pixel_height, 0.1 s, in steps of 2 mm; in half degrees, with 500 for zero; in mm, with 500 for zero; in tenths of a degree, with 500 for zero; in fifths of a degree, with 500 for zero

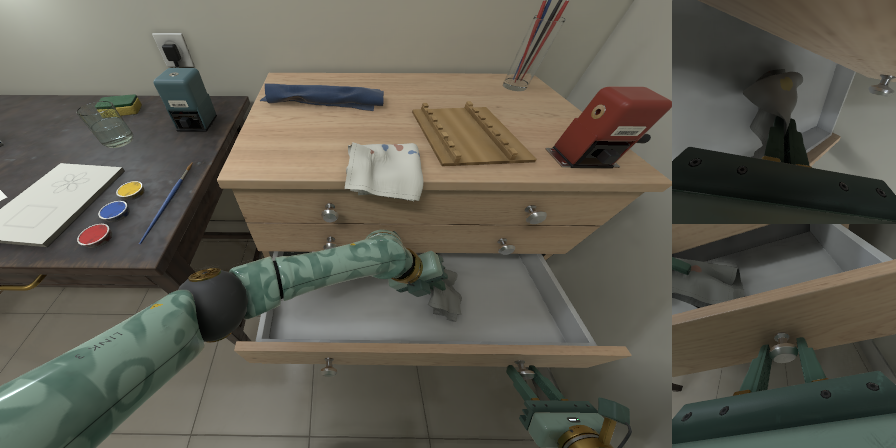R 387 593 93, 1 53 85, 100 0 -1, 34. L 236 536 261, 72 70 3, 70 -71 -5, 3. Base. Head 0 50. Camera 1107, 0 77 64, 100 0 0

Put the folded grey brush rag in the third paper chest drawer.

R525375257499500500490 L431286281499500497501 B500500500
